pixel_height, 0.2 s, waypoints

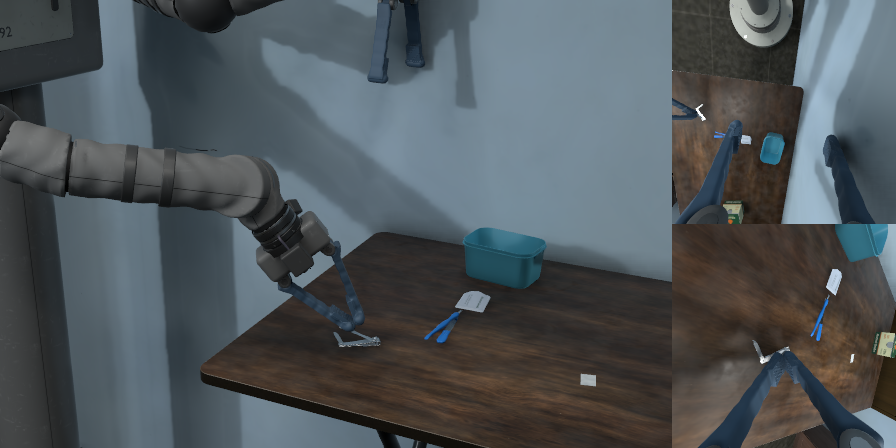R 20 635 1317, 59 81 6, 80 -59 8, 0. L 100 353 1678, 0 100 0, 49 0 87, 124. Camera 678, 0 35 94, 100 0 0

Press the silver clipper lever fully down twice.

R351310053500500500500 L396067325
